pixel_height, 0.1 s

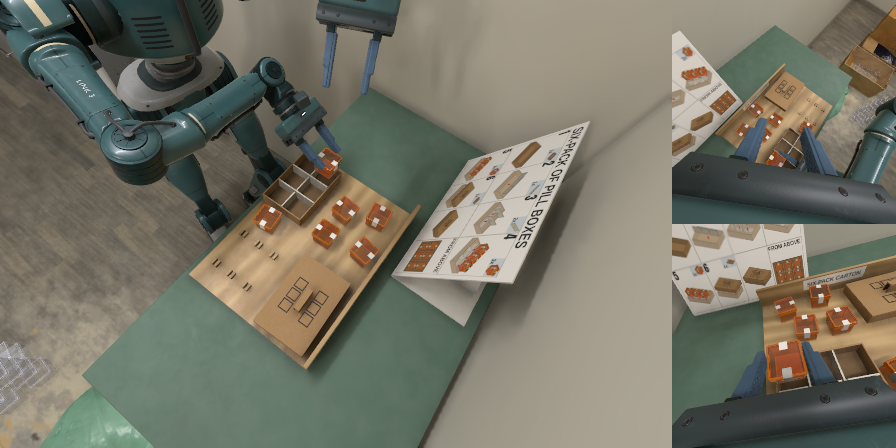R 28 622 476, 64 59 -48, -59 -1 -81, 49. L 43 363 419, -11 77 -63, -98 0 17, 48. Camera 739, 7 90 44, 100 -8 0

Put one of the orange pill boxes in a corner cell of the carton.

R326156113500500500490 L345082375
